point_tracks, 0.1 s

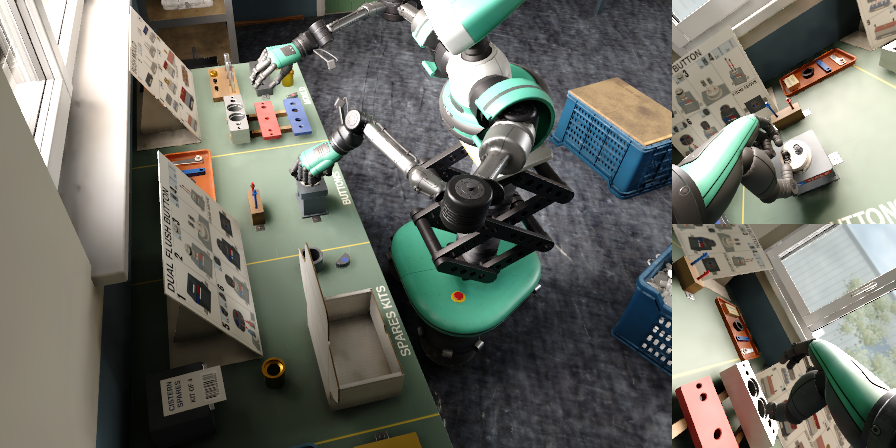R -211 -412 1671, -61 61 51, -56 13 -82, 61, tips 15 9 124, 24 85 126, 6 84 125, -10 40 66, -21 39 59. L -62 -116 1468, -10 58 81, 95 -18 24, 17, tips 17 -25 106, 17 -69 107, 6 -44 74, -10 -40 66, -21 -39 60. Base. Camera 1047, 0 -71 -70
0: (286.6, 52.0, 1.610)
1: (272.3, 83.9, 1.704)
2: (254.3, 81.9, 1.638)
3: (0.015, 0.009, 0.124)
4: (0.024, 0.085, 0.126)
5: (0.006, 0.084, 0.125)
6: (-0.010, 0.040, 0.066)
7: (-0.021, 0.039, 0.059)
10: (314.0, 146.1, 1.371)
11: (317.7, 177.1, 1.472)
12: (304.0, 179.4, 1.463)
13: (0.017, -0.025, 0.106)
14: (0.017, -0.069, 0.107)
15: (0.006, -0.044, 0.074)
16: (-0.010, -0.040, 0.066)
17: (-0.021, -0.039, 0.060)
base: (0.000, 0.000, 0.000)

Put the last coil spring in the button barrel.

0: (286.6, 52.0, 1.610)
1: (272.3, 83.9, 1.704)
2: (254.3, 82.0, 1.638)
4: (0.023, 0.085, 0.125)
5: (0.006, 0.085, 0.125)
10: (313.9, 147.2, 1.374)
11: (317.7, 178.1, 1.475)
12: (303.9, 180.4, 1.466)
17: (-0.021, -0.039, 0.059)
